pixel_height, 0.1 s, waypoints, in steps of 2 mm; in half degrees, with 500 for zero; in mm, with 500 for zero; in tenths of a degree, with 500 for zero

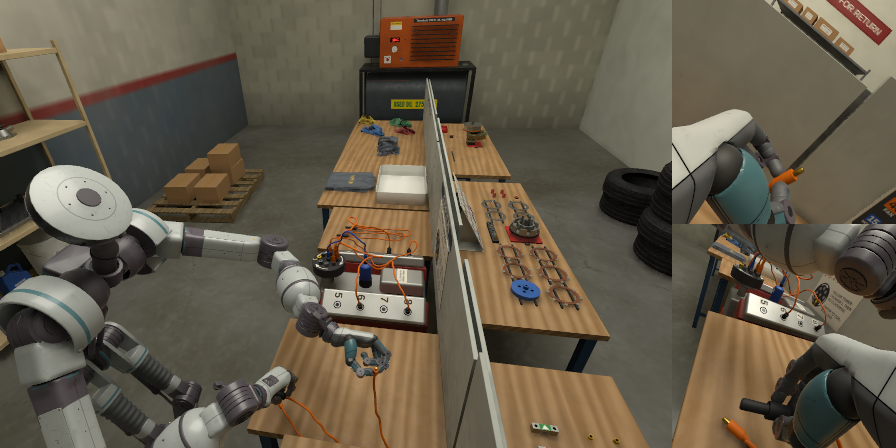R -216 1035 682, 6 98 20, 63 -19 76, 12, tips 20 44 152, 35 76 155, 9 77 154. L 72 880 631, 32 34 -89, -94 0 -34, 0, tips 24 -48 132, 26 -76 135, 9 -56 79. Base. Camera 1148, -2 52 85, 100 4 0

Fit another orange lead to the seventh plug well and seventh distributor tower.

R275387069508502491488t505530487i496480493m499485493 L374375133501501499501t502491495i502511494m500500500 B500500500
